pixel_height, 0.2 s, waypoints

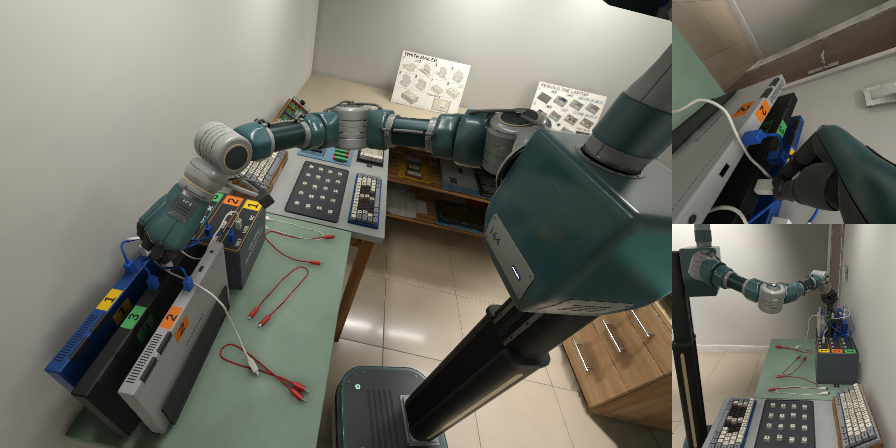R -231 467 365, -45 89 5, -15 -2 -99, 0, tips 11 41 126, 18 50 125, 6 45 63, -10 43 56, -22 42 52. Base. Camera 716, 11 68 73, 99 -16 0

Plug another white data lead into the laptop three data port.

R164255247502500498500t504515496i501488495m500500500r500500500l500500499 B500500500
